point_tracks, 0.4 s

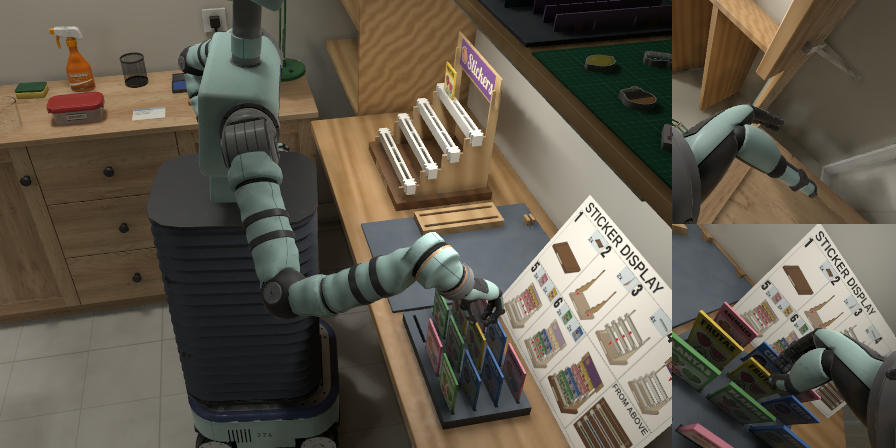R 257 170 1176, 8 77 63, 98 -18 10, 9, tips 13 28 104, 18 51 105, 3 50 105. L -178 -185 2042, 46 43 78, -64 77 -4, 81, tips 13 10 103, 18 -89 104, 3 -90 105. Base. Camera 1844, -1 -79 -62
0: (482.4, 268.6, 1.101)
1: (470.3, 319.0, 1.175)
2: (486.0, 315.9, 1.178)
3: (0.013, 0.028, 0.104)
4: (0.018, 0.051, 0.105)
5: (0.003, 0.050, 0.105)
10: (256.5, 143.7, 1.948)
11: (267.3, 176.1, 2.040)
12: (288.1, 151.5, 2.044)
13: (0.013, 0.010, 0.103)
14: (0.018, -0.089, 0.104)
15: (0.003, -0.090, 0.105)
base: (0.000, 0.000, 0.000)

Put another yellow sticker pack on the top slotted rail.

0: (481.6, 275.7, 1.111)
1: (468.3, 325.6, 1.185)
2: (486.6, 321.9, 1.188)
3: (0.013, 0.025, 0.104)
4: (0.018, 0.053, 0.105)
5: (0.003, 0.053, 0.105)
10: (256.5, 143.7, 1.948)
11: (267.3, 176.1, 2.040)
12: (288.1, 151.4, 2.044)
